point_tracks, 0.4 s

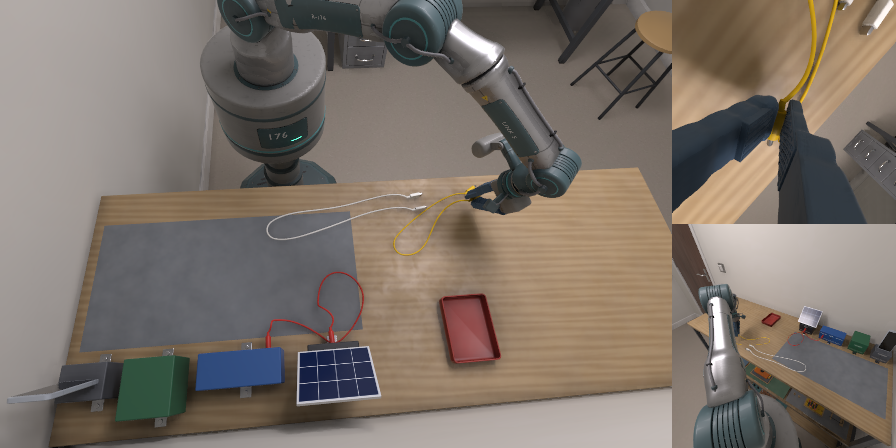R 361 -72 919, -25 11 96, -45 -89 -1, 8. Base. Camera 852, 4 -40 -91
0: (504.9, 185.7, 0.804)
1: (474.5, 200.3, 0.919)
2: (469.8, 190.9, 0.919)
base: (0.000, 0.000, 0.000)

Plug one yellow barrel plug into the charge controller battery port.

0: (479.4, 190.1, 0.761)
1: (455.2, 212.9, 0.872)
2: (451.4, 202.6, 0.878)
